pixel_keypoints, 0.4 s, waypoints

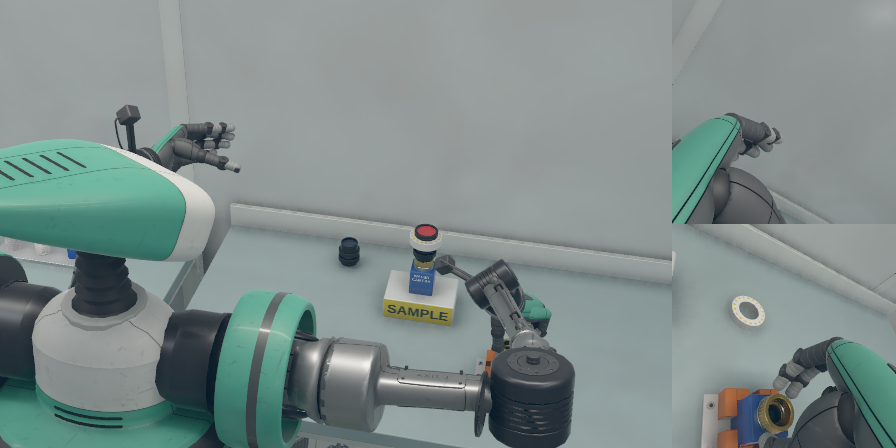R 291 200 1556, 0 82 57, 68 -42 60, 40, tips 15 19 124, 24 74 125, 6 74 125, -10 41 63, -22 39 58. L -170 -122 1497, 96 8 26, 17 57 -81, 96, tips 15 12 123, 21 -106 124, 4 -106 125, -13 -107 122, -28 -104 102. Base. Camera 1126, 1 -82 -57

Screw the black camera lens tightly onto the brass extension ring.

R676586491659686492685648497t500490500i500510500m500510500r500499503l500500501 L319374499397413499391360499 B500500500
